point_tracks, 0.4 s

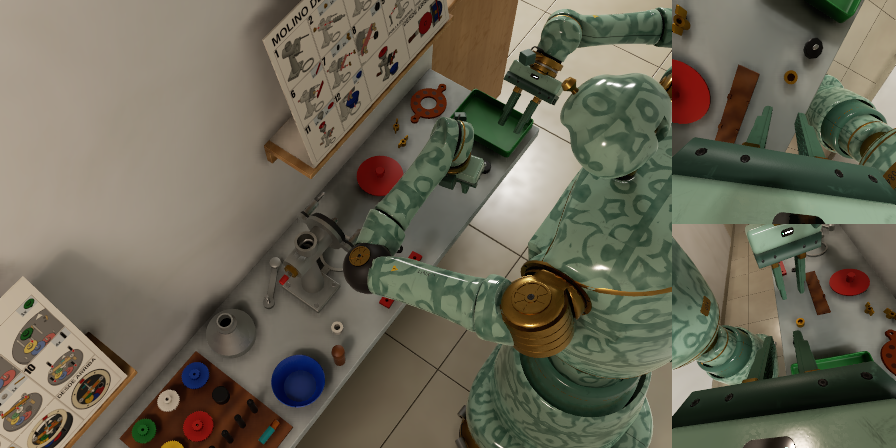R 365 -208 1654, -44 85 27, -79 -52 34, 26. L 252 -85 1666, 18 34 92, 89 35 -30, 33. Base. Camera 2315, -7 -47 -88
0: (539.5, 70.9, 1.622)
1: (519.6, 128.3, 1.646)
2: (500.4, 117.8, 1.662)
10: (452.3, 159.0, 1.556)
11: (466.7, 186.9, 1.658)
12: (443.2, 178.6, 1.674)
base: (0.000, 0.000, 0.000)

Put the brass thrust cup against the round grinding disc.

0: (539.6, 70.8, 1.622)
1: (519.6, 128.3, 1.646)
2: (500.4, 117.7, 1.662)
10: (469.3, 139.6, 1.603)
11: (477.1, 174.6, 1.702)
12: (453.6, 167.2, 1.715)
